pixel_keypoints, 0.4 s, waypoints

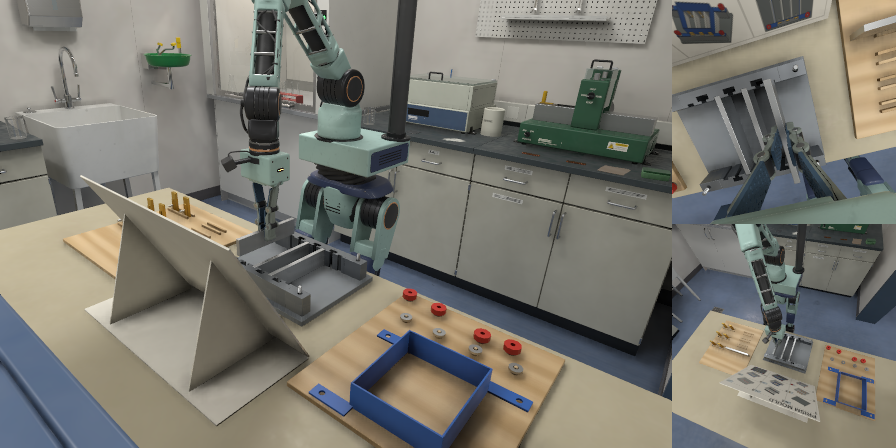R -157 14 1019, -4 92 40, -76 -28 58, 9. Base. Camera 521, 3 -92 -40

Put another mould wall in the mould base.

R429433502434511504427507499 B500500500
